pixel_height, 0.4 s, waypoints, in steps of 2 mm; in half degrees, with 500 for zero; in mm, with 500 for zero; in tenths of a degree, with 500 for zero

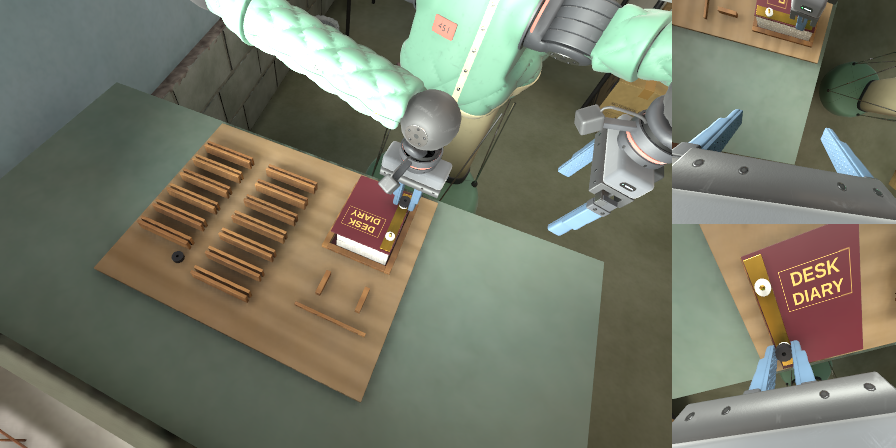R 151 606 434, 0 100 1, -88 0 48, 21. L 356 456 339, -22 97 10, 41 0 91, 110. Base. Camera 1530, 2 85 53, 100 -2 0

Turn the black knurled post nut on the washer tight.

R405199462500598501479 L564195537500500500500 B500500500
